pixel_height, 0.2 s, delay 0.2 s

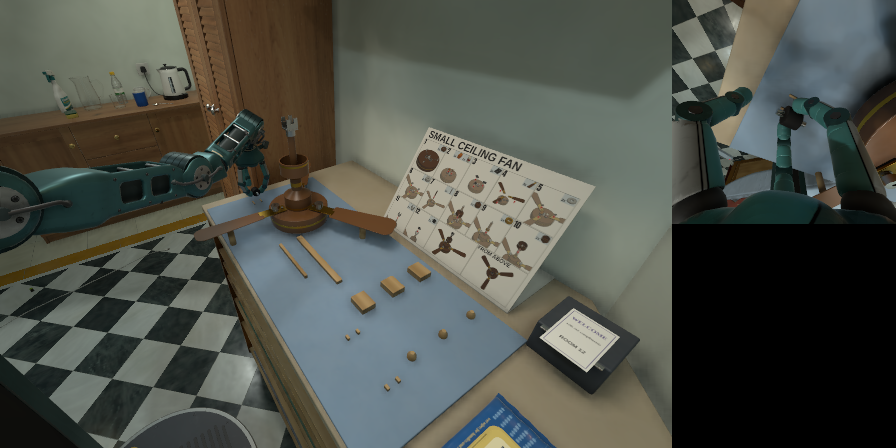R -284 511 931, 0 100 0, 55 0 -83, 45, tips 0 -50 153, 18 10 155, -19 11 156. Base. Camera 566, -1 58 81, 100 2 0

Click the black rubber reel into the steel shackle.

R253177096497496503486t500500500i490494496m511494496 B500500500
